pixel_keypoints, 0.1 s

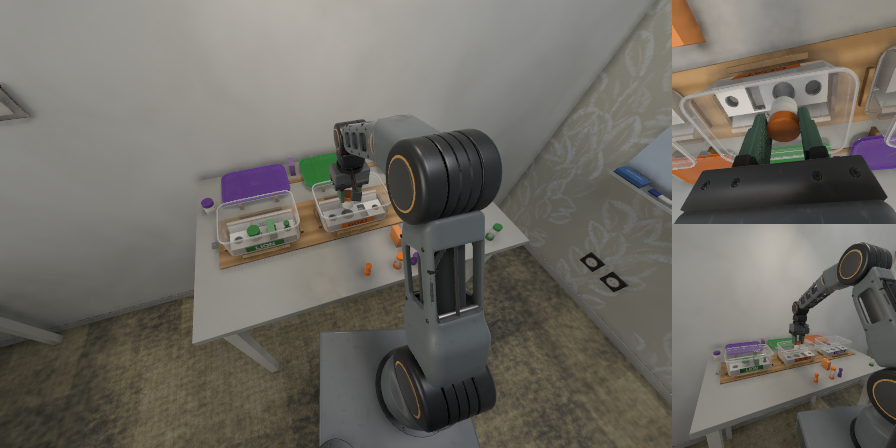R 36 -87 729, 0 61 79, -95 24 -18, 34. Base. Head -2 52. Camera 642, 0 -61 -79

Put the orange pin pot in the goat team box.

R513415529518460524504465526 B500500500 E499500
